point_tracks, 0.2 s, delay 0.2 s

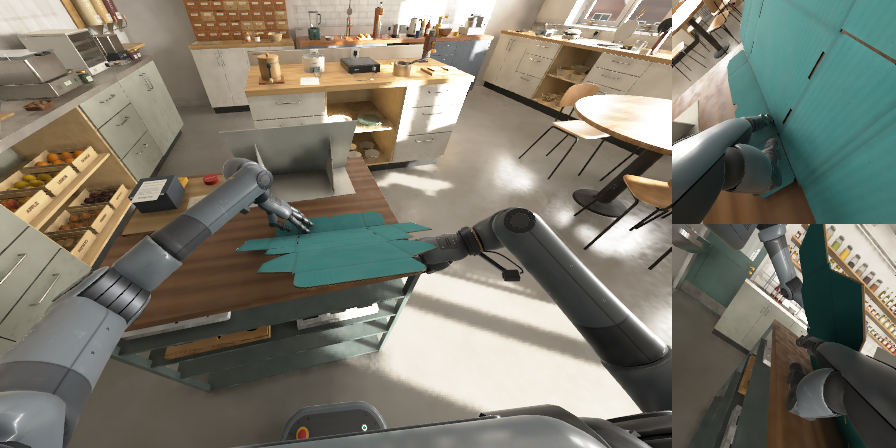R 185 124 550, -37 65 66, -93 -23 -29, 50, tips 28 82 93, 33 143 96, 6 153 102, -22 143 98. L -191 25 716, -29 71 64, -92 -2 -39, 52, tips 28 -82 93, 33 -142 98, 6 -159 93, -22 -143 98. Base. Camera 1413, 0 -69 -72
0: (444.3, 244.9, 0.471)
1: (421.8, 276.0, 0.560)
2: (398.4, 271.3, 0.540)
3: (0.028, 0.082, 0.093)
4: (0.033, 0.143, 0.096)
5: (0.006, 0.153, 0.102)
6: (-0.022, 0.143, 0.098)
10: (280.3, 201.7, 0.639)
11: (263.6, 230.6, 0.702)
12: (286.7, 230.8, 0.730)
13: (0.028, -0.082, 0.093)
14: (0.033, -0.142, 0.098)
15: (0.006, -0.159, 0.093)
16: (-0.022, -0.143, 0.098)
base: (0.000, 0.000, 0.000)

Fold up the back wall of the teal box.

0: (439.8, 275.4, 0.506)
1: (417.2, 300.6, 0.593)
2: (395.7, 296.5, 0.570)
3: (0.028, 0.081, 0.093)
4: (0.034, 0.143, 0.096)
6: (-0.022, 0.144, 0.097)
10: (282.6, 205.7, 0.653)
11: (264.9, 233.6, 0.711)
12: (283.6, 234.8, 0.738)
14: (0.035, -0.149, 0.088)
15: (0.006, -0.150, 0.106)
16: (-0.022, -0.142, 0.100)
